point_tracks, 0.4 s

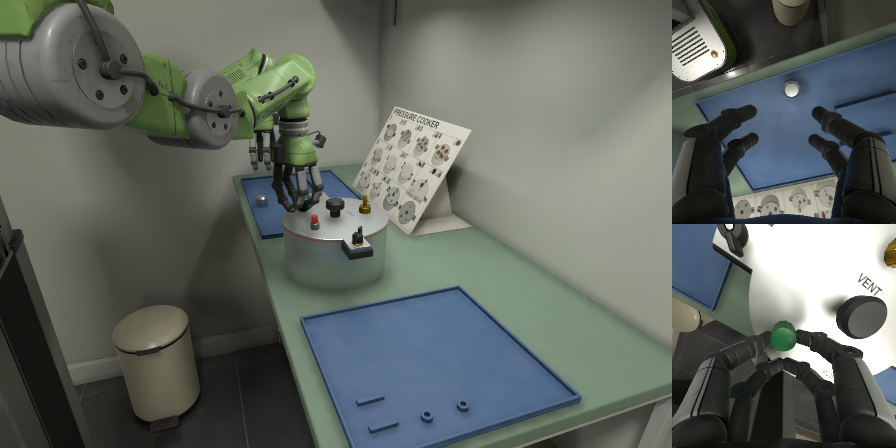R -85 -44 886, 0 91 41, 78 25 -57, 19, tips 18 -18 146, 18 18 146, -18 3 145, -18 -6 145. L -206 -180 1182, 1 91 41, 1 -41 91, 61, tips 19 38 146, 18 -39 147, -18 -39 146, -18 39 146. Base. Camera 465, -1 -91 -41
0: (293.4, 147.7, 0.838)
1: (289.2, 200.7, 0.898)
2: (302.4, 204.8, 0.875)
3: (0.018, -0.018, 0.146)
4: (0.018, 0.018, 0.146)
5: (-0.018, 0.003, 0.145)
6: (-0.018, -0.006, 0.145)
10: (260.0, 117.7, 1.133)
11: (265.8, 156.5, 1.219)
12: (260.9, 164.1, 1.145)
13: (0.019, 0.038, 0.146)
14: (0.018, -0.039, 0.147)
15: (-0.018, -0.039, 0.146)
16: (-0.018, 0.039, 0.146)
base: (0.000, 0.000, 0.000)

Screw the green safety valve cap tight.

0: (291.6, 145.4, 0.851)
1: (295.0, 197.7, 0.911)
2: (293.2, 201.8, 0.889)
3: (0.018, 0.013, 0.129)
4: (0.018, -0.023, 0.119)
5: (-0.018, -0.035, 0.114)
6: (-0.018, 0.034, 0.115)
10: (260.2, 117.8, 1.133)
11: (265.9, 156.7, 1.219)
12: (261.0, 164.3, 1.145)
13: (0.019, 0.039, 0.147)
